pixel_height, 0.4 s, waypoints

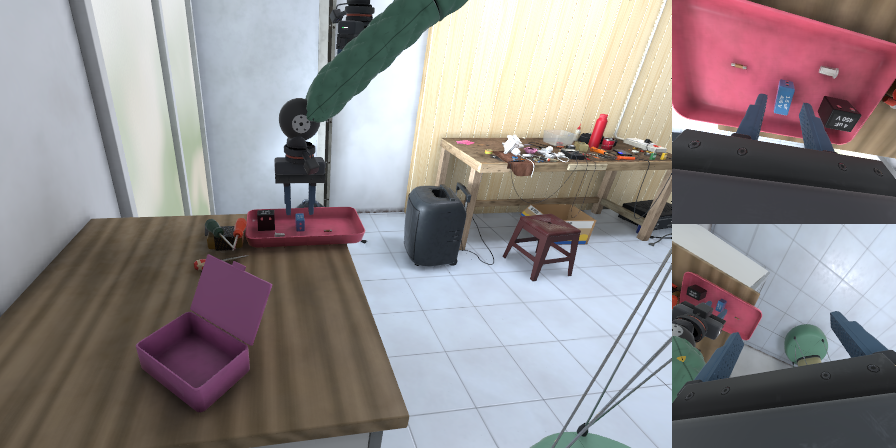R 54 98 1017, 0 100 0, 59 0 81, 110. L -71 379 815, 0 100 -1, -99 0 -15, 42. Camera 434, 2 45 89, 100 -4 0

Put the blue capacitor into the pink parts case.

R355075335500500500500 L299220024500500500499
